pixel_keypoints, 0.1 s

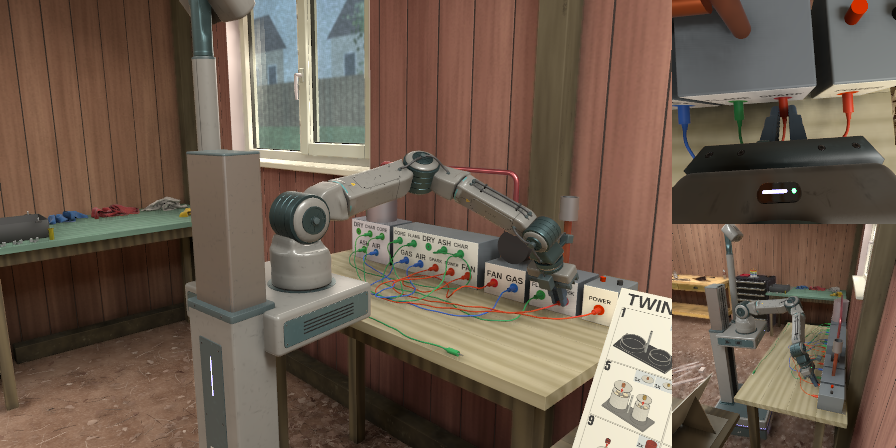R 591 201 1380, 40 79 48, 65 13 -75, 12. Base. Camera 522, -2 -98 -19

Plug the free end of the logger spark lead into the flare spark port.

R714561507719607506728611511
